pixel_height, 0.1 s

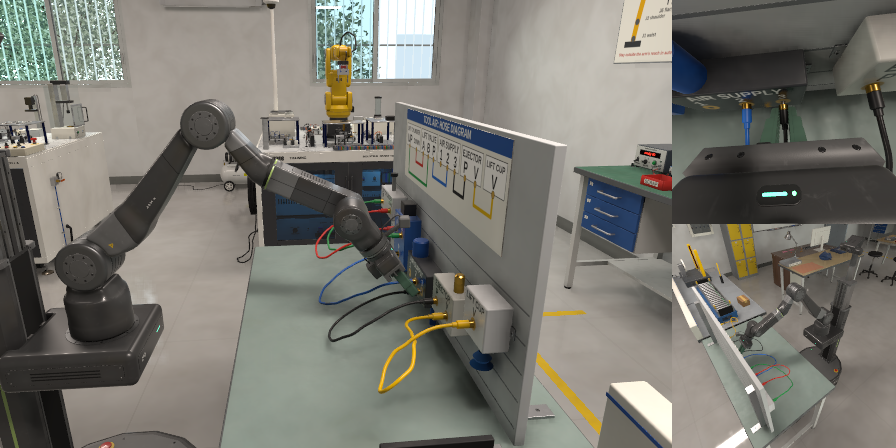R 172 477 997, 63 78 6, 9 0 -100, 12. Base. Camera 570, 0 31 95, 100 0 0

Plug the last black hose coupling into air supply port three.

R414288093500500498488 B500500500
